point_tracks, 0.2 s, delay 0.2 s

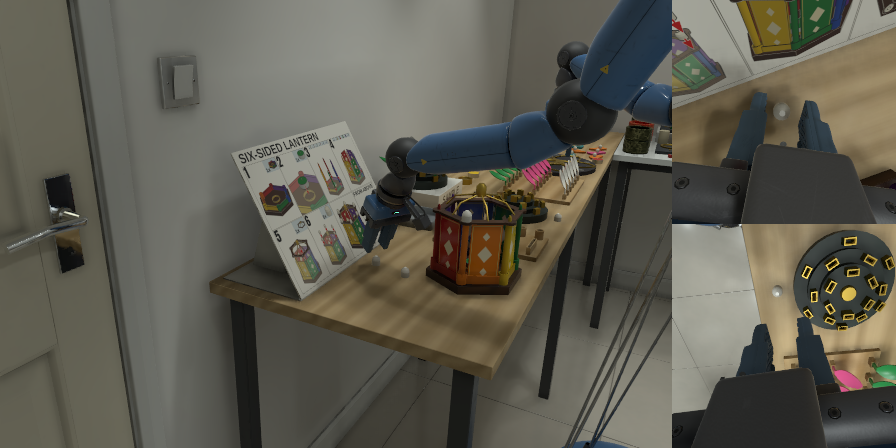R 564 -184 1386, 0 94 33, -90 -15 42, 24. L 85 40 1178, -20 74 64, 87 -16 46, 31. Base. Camera 489, 0 -94 -34
0: (566.8, 100.9, 1.346)
1: (569.5, 150.4, 1.377)
2: (550.6, 148.8, 1.396)
10: (389.8, 198.8, 1.101)
11: (384.6, 239.7, 1.190)
12: (364.6, 244.0, 1.167)
base: (0.000, 0.000, 0.000)

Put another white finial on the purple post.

0: (566.7, 101.0, 1.346)
1: (569.4, 150.5, 1.377)
2: (550.5, 148.8, 1.396)
10: (390.4, 209.6, 1.108)
11: (385.2, 249.4, 1.198)
12: (365.3, 253.9, 1.174)
